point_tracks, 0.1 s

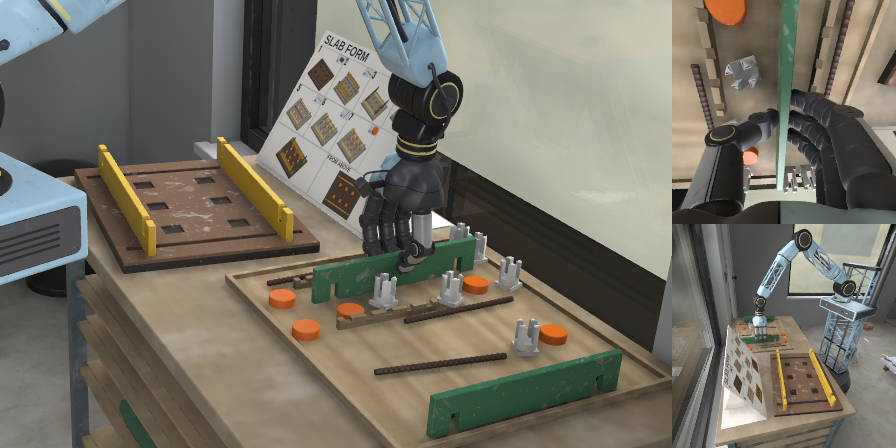R 97 51 1705, -12 88 47, -50 -46 73, 5, tips 0 -17 175, 30 12 178, 0 12 178, -30 12 177. Camera 1556, 6 -92 -39
0: (408.5, 186.8, 1.649)
1: (401.7, 259.4, 1.695)
2: (392.8, 251.6, 1.714)
3: (0.000, -0.017, 0.175)
4: (0.030, 0.012, 0.178)
5: (0.000, 0.012, 0.178)
6: (-0.030, 0.012, 0.177)

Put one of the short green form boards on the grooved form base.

0: (408.6, 186.4, 1.648)
1: (400.8, 258.2, 1.697)
2: (393.8, 252.1, 1.712)
3: (0.000, 0.017, 0.156)
4: (0.030, -0.006, 0.170)
5: (0.000, -0.006, 0.170)
6: (-0.030, -0.006, 0.170)
